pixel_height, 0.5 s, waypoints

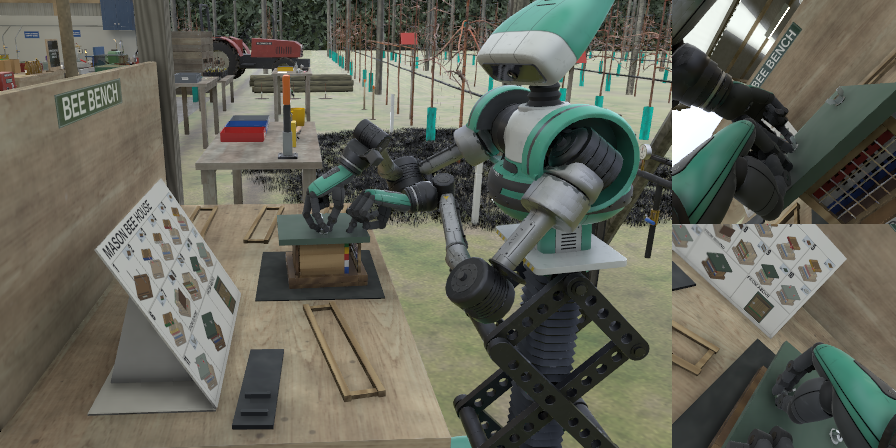R -21 411 1269, 0 100 0, -98 0 -20, 0, tips 11 40 124, 22 47 122, 5 62 126, -10 43 56, -22 42 51. L 39 421 1279, -62 74 -25, 77 64 -1, 0, tips 21 -44 80, 17 -51 125, 6 -44 75, -10 -40 66, -23 -38 60. Base. Camera 547, 0 30 95, 100 0 0

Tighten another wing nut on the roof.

R323227134500542499500t513534482i500497499m500475484r500500500l501499501 L351232118501500499500t500500500i501505498m500500500r500500500l500500500 B500500499
